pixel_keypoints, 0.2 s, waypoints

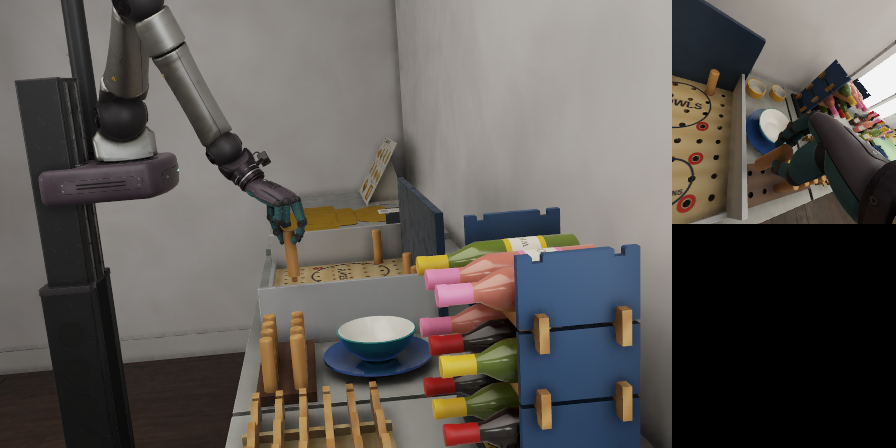R -98 28 1510, 17 97 14, 87 -8 -49, 17, tips 15 29 124, 24 61 125, 6 62 125, -10 41 57, -22 41 52. Base. Camera 556, -8 -98 -19

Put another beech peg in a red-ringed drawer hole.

R460421537465501534474499540t502514496i499494498m501493498r500502499l500500500 B500500500
